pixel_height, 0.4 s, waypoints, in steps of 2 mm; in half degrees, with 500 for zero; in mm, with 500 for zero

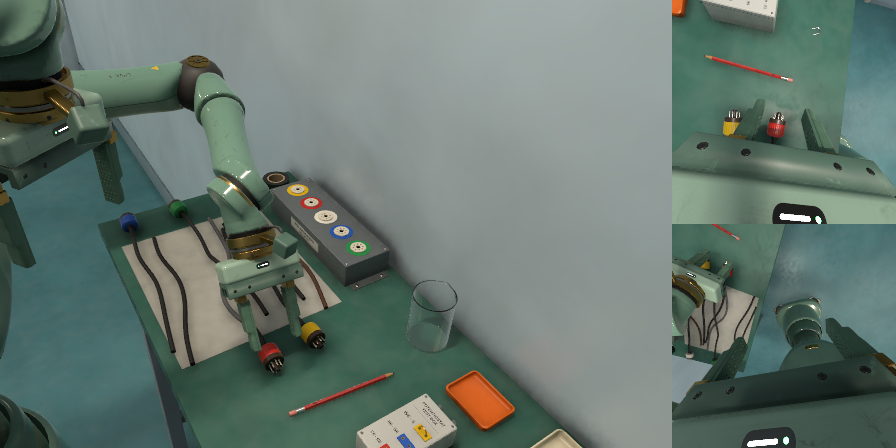R -259 327 447, 0 100 0, -40 0 -92, 110. L -67 586 536, 25 85 -47, -88 -1 -48, 52. Camera 1525, 2 58 81, 100 -3 0

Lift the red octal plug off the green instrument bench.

R070219599 L267340448483502490500
